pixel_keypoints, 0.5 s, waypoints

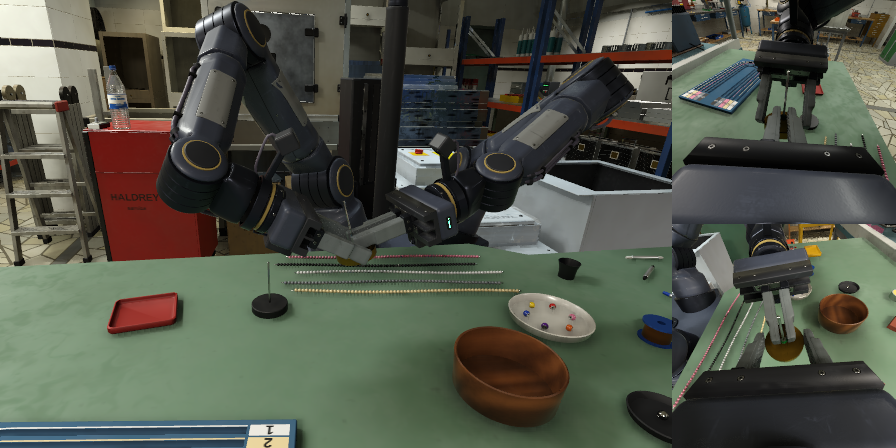R 24 28 543, 85 37 36, 23 35 -91, 55. L 31 19 542, -91 36 -20, -32 -32 89, 9. Camera 1251, 3 -93 -36

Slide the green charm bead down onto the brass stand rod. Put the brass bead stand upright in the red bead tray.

R437478500510515492523544508 L597473501515511514527529489
